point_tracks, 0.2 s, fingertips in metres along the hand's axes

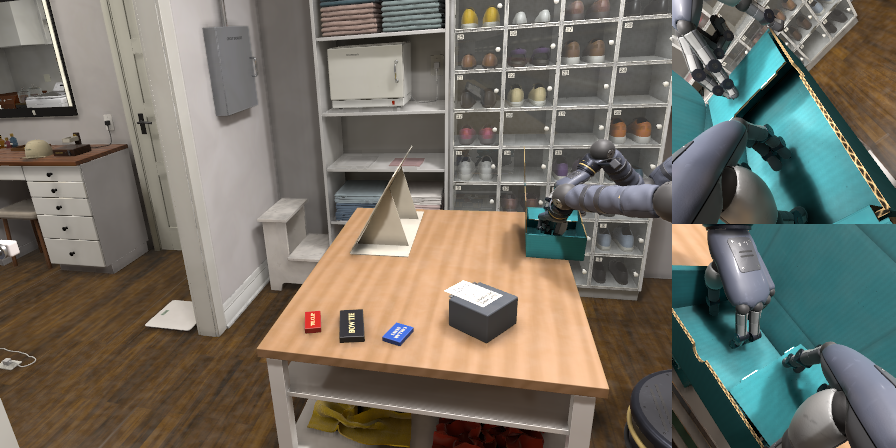R 761 -43 1655, 1 95 30, -99 4 -11, 96, tips 14 -9 124, 24 106 124, 6 109 125, -10 40 66, -21 39 60. L 671 65 1562, -6 91 41, -28 38 -88, 49, tips 14 -15 124, 23 -82 125, 7 -76 125, -10 -41 60, -21 -40 54. Base. Camera 1523, -7 -93 -36
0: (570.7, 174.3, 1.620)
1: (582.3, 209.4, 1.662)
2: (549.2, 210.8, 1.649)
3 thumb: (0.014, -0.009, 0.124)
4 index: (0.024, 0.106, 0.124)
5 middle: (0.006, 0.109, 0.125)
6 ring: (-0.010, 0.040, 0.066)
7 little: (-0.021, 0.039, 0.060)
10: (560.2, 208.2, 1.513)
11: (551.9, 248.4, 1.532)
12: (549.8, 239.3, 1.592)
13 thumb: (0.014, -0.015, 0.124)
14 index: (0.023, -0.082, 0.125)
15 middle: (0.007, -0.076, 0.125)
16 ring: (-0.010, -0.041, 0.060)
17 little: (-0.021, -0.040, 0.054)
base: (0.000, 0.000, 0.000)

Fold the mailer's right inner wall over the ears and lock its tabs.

0: (568.2, 174.3, 1.623)
1: (579.9, 207.4, 1.675)
2: (549.5, 212.0, 1.650)
3 thumb: (0.014, -0.011, 0.123)
4 index: (0.023, 0.106, 0.124)
5 middle: (0.006, 0.104, 0.126)
10: (559.4, 214.6, 1.518)
11: (551.2, 253.8, 1.542)
12: (549.7, 246.6, 1.589)
13 thumb: (0.015, -0.021, 0.124)
14 index: (0.024, -0.077, 0.125)
